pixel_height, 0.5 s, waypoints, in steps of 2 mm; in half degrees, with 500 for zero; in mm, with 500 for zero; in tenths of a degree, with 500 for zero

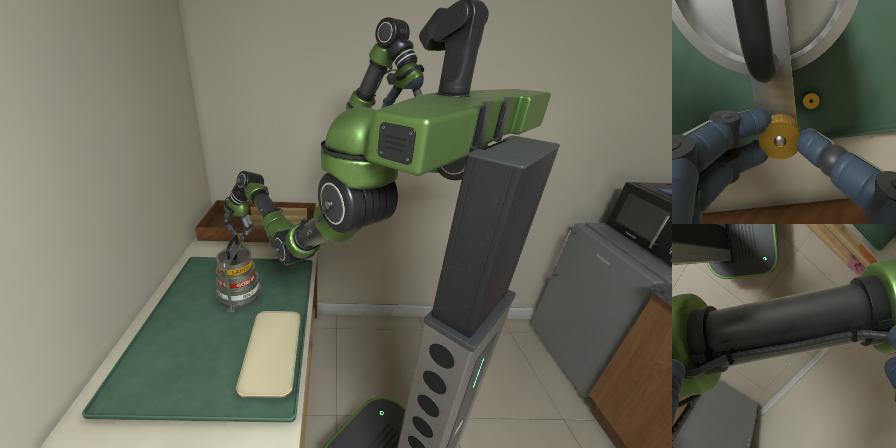R 209 183 1011, 0 100 0, -71 0 71, 126, tips 0 -75 146, 12 74 147, -12 74 147. L -359 656 1105, 1 100 0, -97 1 24, 16, tips 0 16 144, 12 -17 147, -12 -16 146. Base. Camera 1697, 2 48 88, 100 -3 0

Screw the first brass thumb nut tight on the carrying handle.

R402118757500500500500 L238233521500500500509t500505501i500495500m500495501 B500500500
